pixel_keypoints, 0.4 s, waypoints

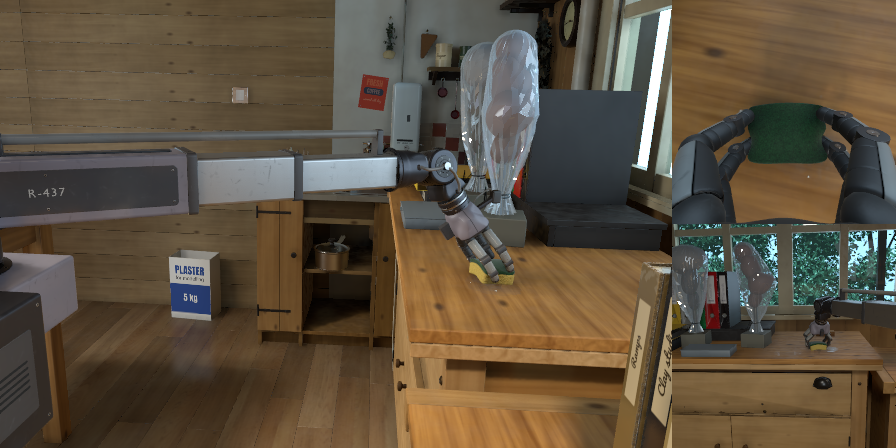R 324 84 1168, 54 79 29, 17 23 -96, 69, tips 18 -41 146, 18 44 146, -18 45 146, -18 -39 146. Camera 376, 2 -97 -23

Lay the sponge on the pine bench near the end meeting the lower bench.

R627485536645542532662558539t501500501i500496500m500490500r500503500
